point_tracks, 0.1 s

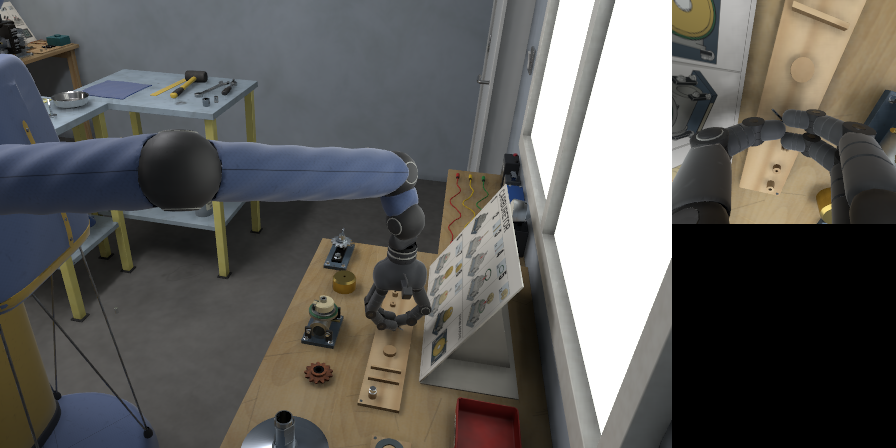R 130 220 1196, -2 87 50, -100 -1 -2, 0, tips 0 -10 158, 15 7 160, -15 7 159. Base. Camera 810, 2 -87 -50
0: (398.5, 278.3, 1.136)
1: (398.7, 322.7, 1.196)
2: (389.7, 322.7, 1.195)
3: (0.000, -0.010, 0.158)
4: (0.015, 0.007, 0.160)
5: (-0.015, 0.007, 0.159)
base: (0.000, 0.000, 0.000)

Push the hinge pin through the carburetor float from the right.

0: (397.1, 274.0, 1.130)
1: (398.0, 318.7, 1.190)
2: (388.9, 318.9, 1.189)
3: (0.000, -0.009, 0.158)
4: (0.015, 0.007, 0.159)
